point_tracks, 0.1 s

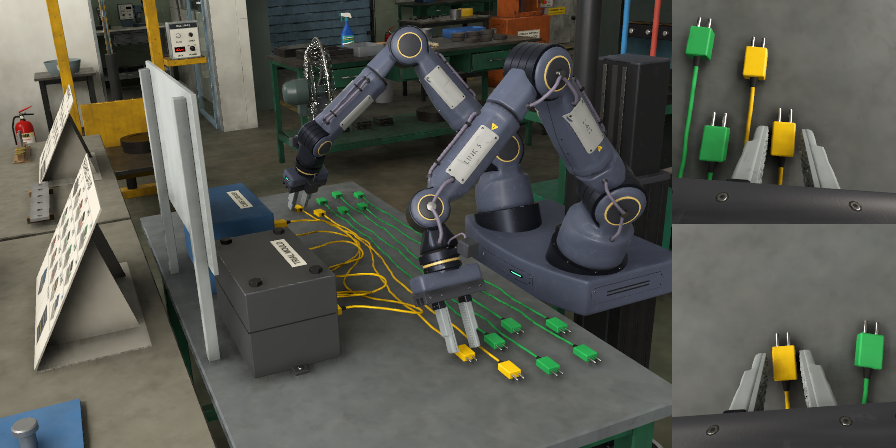R -101 -55 1859, -23 69 69, 82 -24 52, 29. L 206 193 1133, 24 96 -14, -93 18 -33, 29. Camera 1456, -6 -94 -35
0: (306.1, 169.1, 1.776)
1: (289.2, 204.5, 1.846)
2: (304.8, 200.4, 1.871)
10: (442.6, 270.0, 1.150)
11: (448.7, 345.3, 1.125)
12: (474.7, 338.2, 1.142)

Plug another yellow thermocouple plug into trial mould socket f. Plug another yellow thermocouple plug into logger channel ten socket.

0: (306.3, 170.5, 1.778)
1: (289.3, 205.9, 1.848)
2: (304.9, 201.7, 1.873)
10: (442.8, 272.2, 1.152)
11: (448.8, 347.4, 1.127)
12: (474.9, 340.3, 1.143)
